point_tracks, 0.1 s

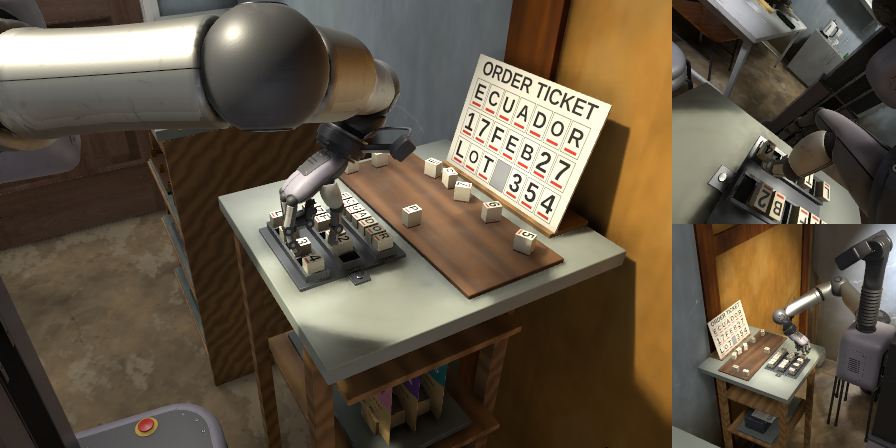R -27 23 695, 9 91 41, -93 23 -30, 22, tips 12 15 105, 13 63 105, 6 37 61, -8 33 54. Base. Camera 1261, -2 -83 -55
0: (302.7, 150.0, 0.645)
1: (328.8, 236.9, 0.701)
2: (298.0, 244.7, 0.689)
3: (0.012, 0.015, 0.105)
4: (0.013, 0.063, 0.105)
5: (0.006, 0.037, 0.061)
6: (-0.008, 0.033, 0.054)
base: (0.000, 0.000, 0.000)

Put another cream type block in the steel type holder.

0: (324.9, 134.4, 0.650)
1: (345.3, 224.9, 0.701)
2: (312.8, 226.5, 0.700)
5: (0.006, 0.037, 0.062)
6: (-0.008, 0.034, 0.054)
